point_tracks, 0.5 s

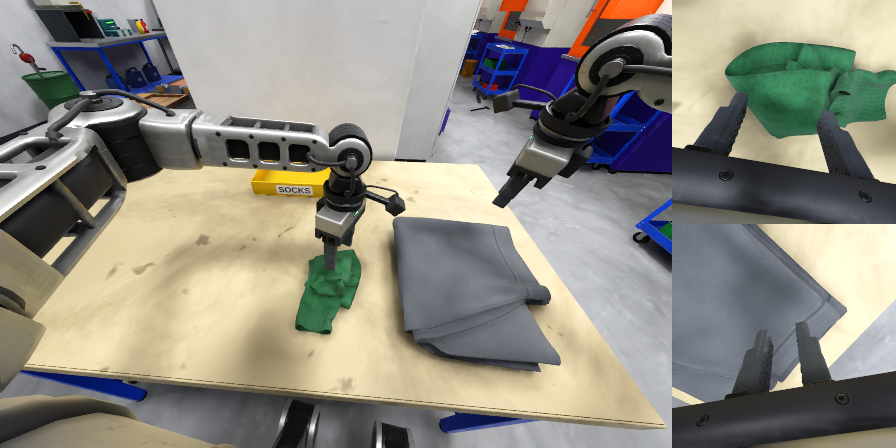R 304 -52 402, 2 57 82, 66 -62 42, 23. L 7 55 452, -5 77 64, -46 55 -70, 65. Base. Head 11 45. Camera 428, 0 -71 -70
0: (557.1, 134.0, 0.304)
1: (500.0, 201.0, 0.393)
2: (508.1, 187.4, 0.411)
10: (342.7, 201.1, 0.376)
11: (328.3, 264.9, 0.422)
12: (347.2, 237.8, 0.482)
base: (0.000, 0.000, 0.000)
head: (0.201, 0.781)

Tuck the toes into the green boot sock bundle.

0: (557.1, 134.0, 0.304)
1: (499.9, 201.0, 0.393)
2: (508.1, 187.4, 0.411)
10: (342.5, 215.7, 0.399)
11: (329.0, 274.5, 0.446)
12: (347.0, 247.5, 0.505)
